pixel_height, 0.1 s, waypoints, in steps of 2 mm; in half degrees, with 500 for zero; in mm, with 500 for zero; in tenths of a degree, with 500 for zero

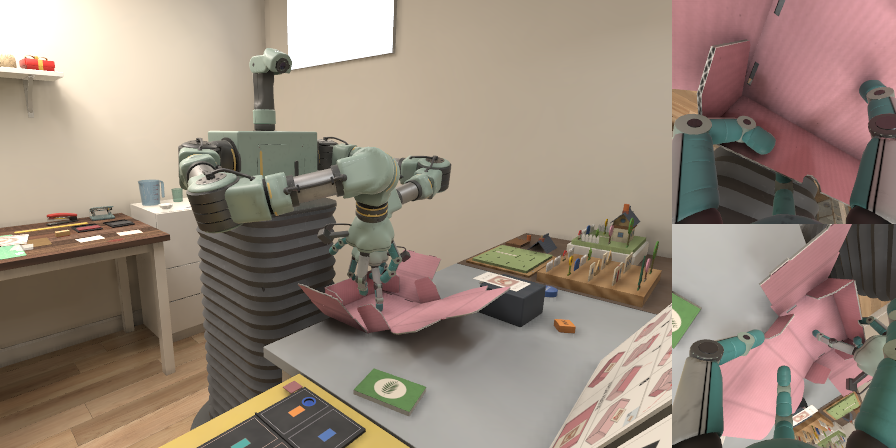R 68 294 776, 1 95 30, 32 -29 90, 102, tips 0 -34 146, 95 54 130, -29 17 147. L 84 410 1006, -5 98 17, 28 18 -94, 68, tips 0 92 141, 17 -9 108, -12 -7 146. Base. Camera 1236, 0 22 97, 100 -1 0

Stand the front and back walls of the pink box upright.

R368287459501502501501t500499500i500500500m499500500 L366290409508501502485t500490505i500500500m507504497 B500500500
